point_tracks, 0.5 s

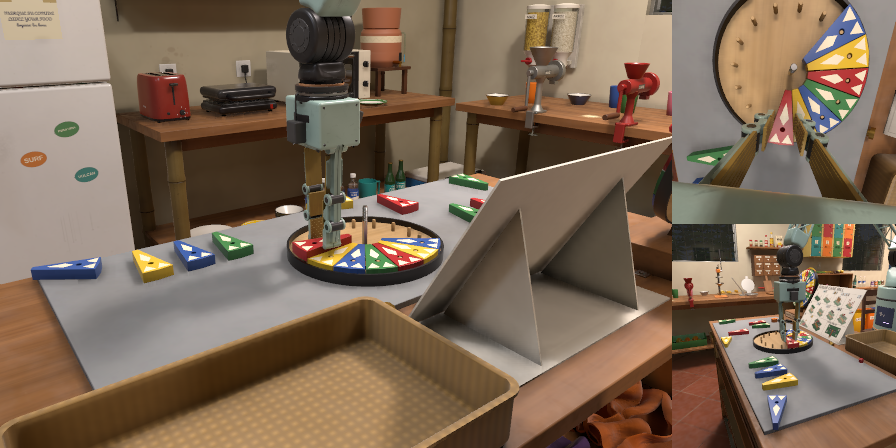R -22 12 1013, 1 94 34, 53 29 -80, 39. Base. Camera 431, -1 -94 -34
0: (322.0, 165.6, 0.972)
1: (315.1, 224.8, 1.036)
2: (331.5, 234.3, 0.989)
base: (0.000, 0.000, 0.000)

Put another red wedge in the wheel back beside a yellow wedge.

0: (322.1, 169.8, 0.974)
1: (316.7, 229.5, 1.034)
2: (329.9, 237.3, 0.996)
